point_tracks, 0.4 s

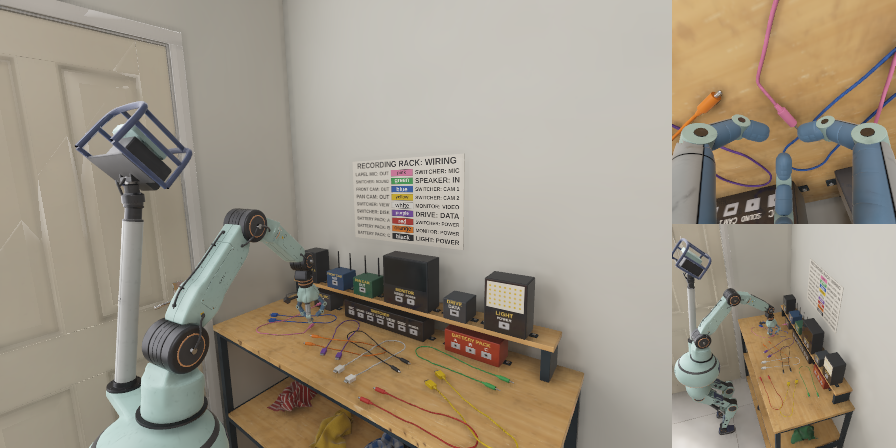R -97 387 1387, 15 96 25, 4 -26 97, 33, tips 0 -25 132, 21 12 132, -21 12 132. Base. Camera 628, -5 -99 -15
0: (306.4, 290.7, 1.357)
1: (310.6, 320.7, 1.361)
2: (312.0, 313.9, 1.413)
3: (0.000, -0.025, 0.132)
4: (0.021, 0.012, 0.132)
5: (-0.021, 0.012, 0.132)
base: (0.000, 0.000, 0.000)

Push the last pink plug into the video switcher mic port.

0: (304.1, 298.8, 1.344)
1: (308.8, 328.8, 1.350)
2: (309.2, 322.0, 1.399)
3: (0.000, -0.023, 0.132)
4: (0.021, 0.011, 0.132)
5: (-0.020, 0.011, 0.133)
